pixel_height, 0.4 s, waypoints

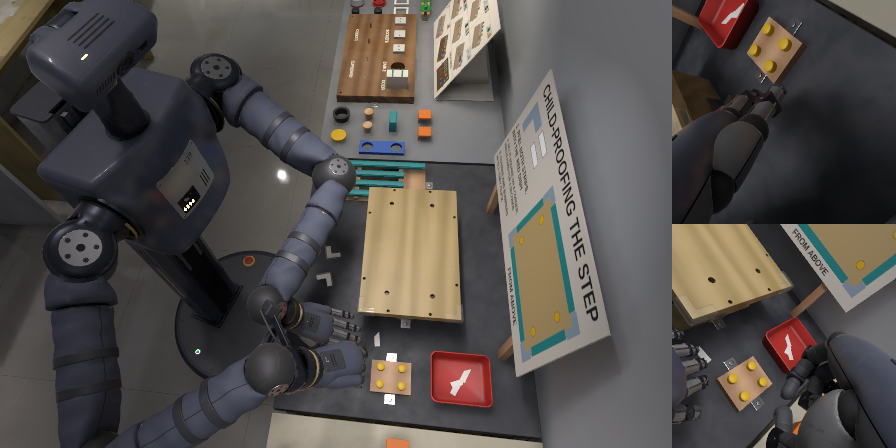R -47 833 202, 0 100 0, 95 0 32, 0, tips 17 36 106, 18 58 108, 6 44 74, -10 40 66, -22 39 59. L -126 954 311, -21 94 28, -94 -27 21, 30, tips 56 -104 75, 27 -143 97, 4 -154 102, -18 -145 97, -40 -122 85. Base. Camera 1035, -6 85 53, 100 7 0

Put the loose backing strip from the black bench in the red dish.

R342367202501500500500t500500500i500500500m500500500r500500500l501500500 L332340035505460496499t500500500i500500501m500501501r500500500l500500500 B500500500
